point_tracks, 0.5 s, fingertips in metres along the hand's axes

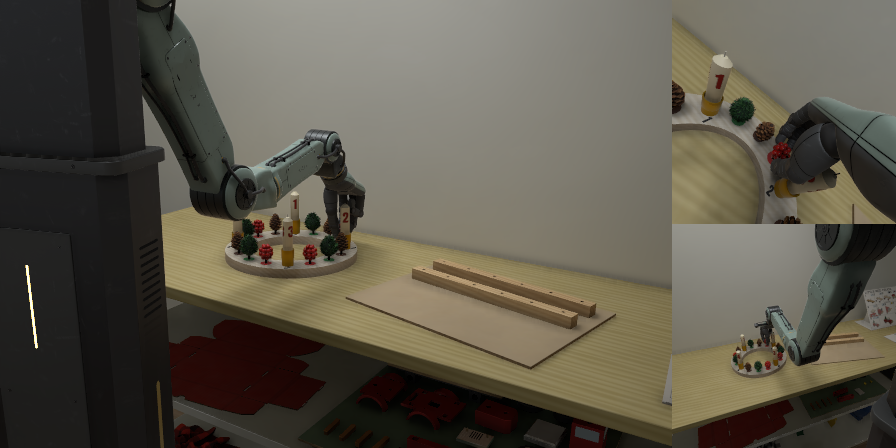R 12 11 1659, 0 96 30, 48 -26 83, 25, tips 20 34 149, 31 79 150, 8 78 150, -13 52 68. Base. Camera 506, 1 -96 -26
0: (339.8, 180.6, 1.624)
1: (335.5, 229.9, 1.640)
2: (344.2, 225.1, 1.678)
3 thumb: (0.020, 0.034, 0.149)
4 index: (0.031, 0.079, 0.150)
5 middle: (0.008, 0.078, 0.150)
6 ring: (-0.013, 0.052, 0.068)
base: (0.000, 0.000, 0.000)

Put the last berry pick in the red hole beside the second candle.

0: (339.8, 181.4, 1.624)
1: (335.2, 231.0, 1.639)
2: (344.6, 225.7, 1.681)
3 thumb: (0.020, 0.032, 0.149)
4 index: (0.031, 0.081, 0.150)
5 middle: (0.008, 0.080, 0.150)
